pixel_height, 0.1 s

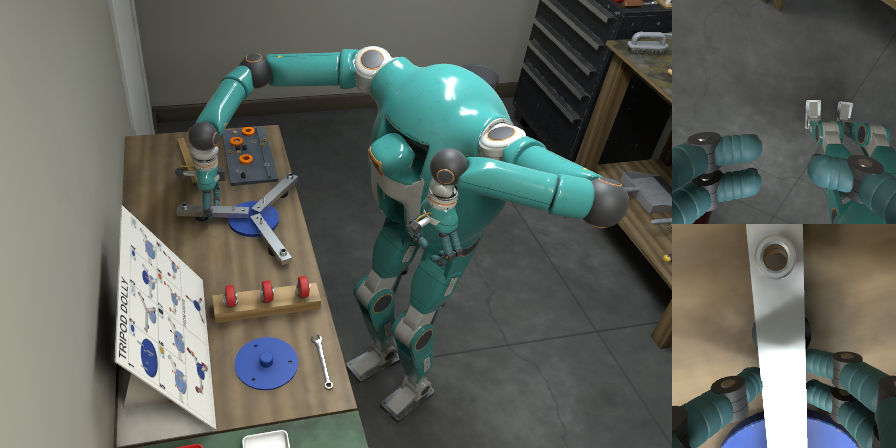R -283 1152 1360, 1 100 0, 0 0 100, 22, tips 0 -20 145, 12 19 146, -12 19 146. L 257 974 1027, 0 100 0, -62 0 79, 26, tips 0 23 129, 12 -21 131, -12 -21 131. Base. Camera 1187, 3 66 75, 100 -5 0

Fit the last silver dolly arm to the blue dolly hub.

R210209030500500500485t500518493i500487495m500486495 L430253212500500500499t500501500i500500500m500500500 B500500500
